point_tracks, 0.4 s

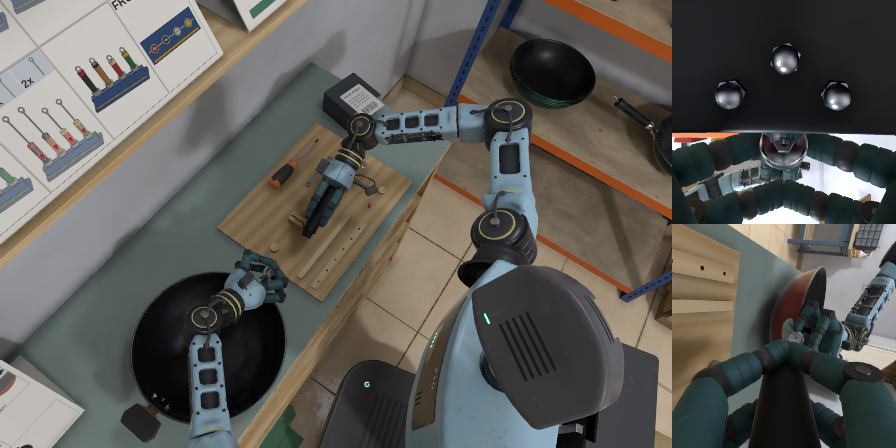R -44 -15 1074, -49 87 -6, 2 -6 -100, 0, tips 20 -2 128, 19 5 129, -19 2 128, -19 -3 128. L -132 87 1046, 52 -47 72, -80 -56 21, 20, tips 19 18 108, 19 -18 108, -19 -5 106, -19 5 106. Base. Camera 1090, 9 -46 -88
0: (341.3, 169.7, 1.081)
1: (315.3, 216.8, 1.084)
2: (315.1, 216.1, 1.064)
3: (0.020, -0.002, 0.128)
4: (0.019, 0.005, 0.129)
5: (-0.019, 0.002, 0.128)
6: (-0.019, -0.003, 0.128)
10: (237.5, 295.0, 0.960)
11: (267.0, 257.8, 1.050)
12: (281.3, 268.4, 1.041)
13: (0.019, 0.018, 0.108)
14: (0.019, -0.018, 0.108)
15: (-0.019, -0.005, 0.106)
16: (-0.019, 0.005, 0.106)
base: (0.000, 0.000, 0.000)

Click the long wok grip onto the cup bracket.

0: (332.5, 185.0, 1.078)
1: (302.1, 229.7, 1.070)
2: (300.7, 227.6, 1.050)
3: (0.018, 0.019, 0.113)
4: (0.019, -0.030, 0.100)
5: (-0.019, -0.029, 0.101)
6: (-0.019, 0.030, 0.101)
10: (237.5, 295.1, 0.959)
11: (269.7, 259.8, 1.048)
12: (278.6, 266.5, 1.042)
13: (0.019, 0.004, 0.098)
14: (0.019, 0.002, 0.090)
15: (-0.019, 0.011, 0.090)
16: (-0.019, -0.011, 0.091)
